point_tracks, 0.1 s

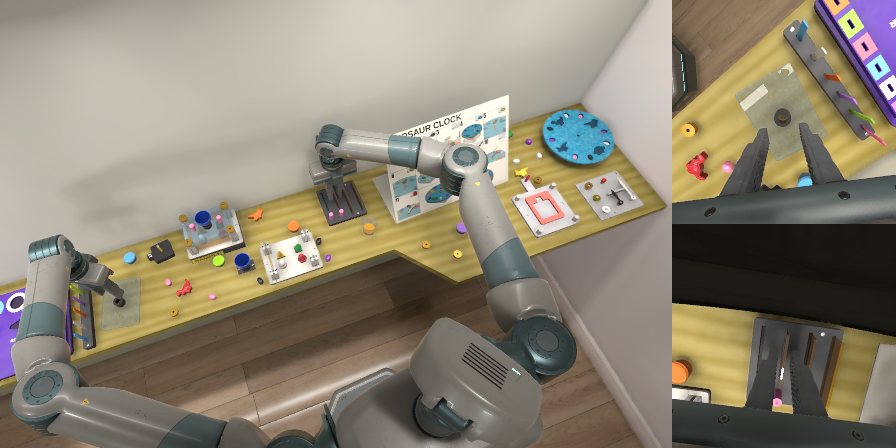R -4 -93 1342, 3 46 88, 94 -31 13, 17. L -616 185 1174, 3 47 88, -98 -14 11, 42. Base. Camera 2041, -3 -47 -88
0: (332.2, 171.2, 1.236)
1: (327.9, 195.0, 1.340)
2: (339.2, 191.4, 1.344)
10: (85.2, 275.0, 1.068)
11: (98.6, 289.0, 1.177)
12: (119.7, 292.7, 1.170)
base: (0.000, 0.000, 0.000)

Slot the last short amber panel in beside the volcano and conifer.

0: (332.0, 171.4, 1.236)
1: (330.3, 194.3, 1.340)
2: (336.4, 192.3, 1.343)
10: (85.3, 274.9, 1.067)
11: (98.6, 288.9, 1.177)
12: (119.7, 292.6, 1.170)
